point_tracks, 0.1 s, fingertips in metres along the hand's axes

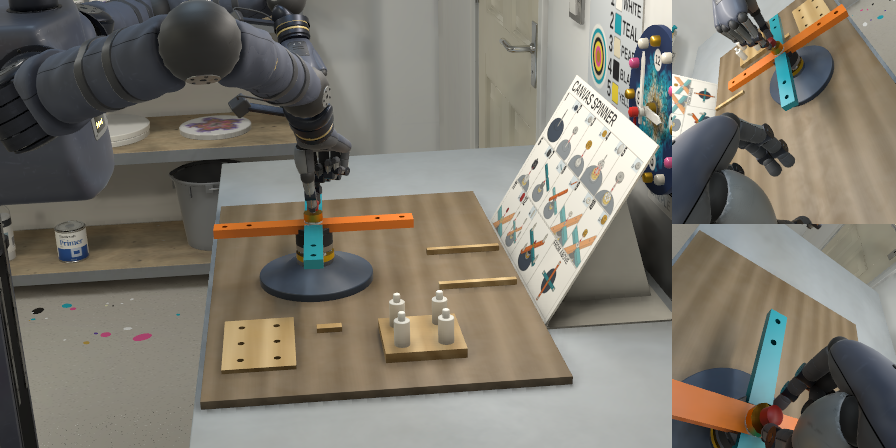R -33 -39 1730, 3 94 35, 19 -35 92, 6, tips 16 31 124, 15 60 126, 7 43 67, -10 42 59, -22 40 54. L -71 -194 2018, 4 93 36, -25 -34 91, 44, tips 15 -17 125, 23 -76 125, 6 -76 125, -10 -40 66, -22 -39 60. Base. Camera 1569, -4 -93 -35
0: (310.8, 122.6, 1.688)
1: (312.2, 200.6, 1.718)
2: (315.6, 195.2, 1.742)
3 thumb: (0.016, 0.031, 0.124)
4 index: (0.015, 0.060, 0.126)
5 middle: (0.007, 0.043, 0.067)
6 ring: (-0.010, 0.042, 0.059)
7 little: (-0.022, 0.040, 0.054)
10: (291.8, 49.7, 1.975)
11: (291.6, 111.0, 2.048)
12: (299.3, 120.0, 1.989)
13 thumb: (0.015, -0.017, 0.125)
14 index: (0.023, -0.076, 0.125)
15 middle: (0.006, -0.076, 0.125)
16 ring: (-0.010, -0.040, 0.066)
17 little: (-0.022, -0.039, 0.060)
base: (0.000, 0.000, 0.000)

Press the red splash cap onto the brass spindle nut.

0: (310.9, 122.5, 1.688)
1: (312.8, 199.8, 1.721)
2: (315.5, 195.6, 1.739)
3 thumb: (0.016, 0.033, 0.123)
4 index: (0.016, 0.057, 0.125)
6 ring: (-0.010, 0.042, 0.060)
7 little: (-0.021, 0.041, 0.053)
10: (291.8, 49.7, 1.975)
11: (291.6, 111.0, 2.048)
12: (299.4, 120.1, 1.989)
